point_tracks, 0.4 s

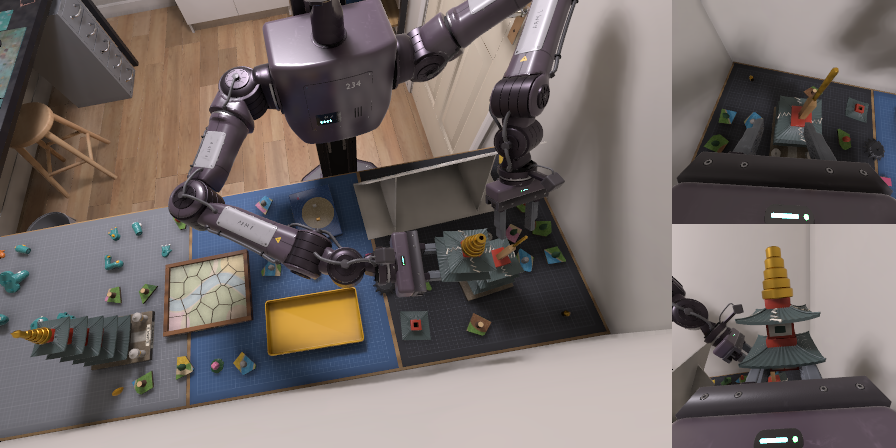R 226 66 581, 100 -8 -5, 5 92 -39, 35. L 400 10 716, 24 84 48, -96 29 -3, 57. Base. Camera 897, -8 -38 -92
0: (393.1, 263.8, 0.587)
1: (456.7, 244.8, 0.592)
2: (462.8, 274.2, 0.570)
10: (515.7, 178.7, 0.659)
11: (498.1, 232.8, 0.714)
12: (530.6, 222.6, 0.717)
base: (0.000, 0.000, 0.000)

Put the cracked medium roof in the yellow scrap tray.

0: (392.8, 263.7, 0.587)
1: (458.4, 253.8, 0.584)
2: (460.6, 264.4, 0.577)
10: (499.5, 180.2, 0.655)
11: (482.6, 234.3, 0.711)
12: (515.5, 224.3, 0.713)
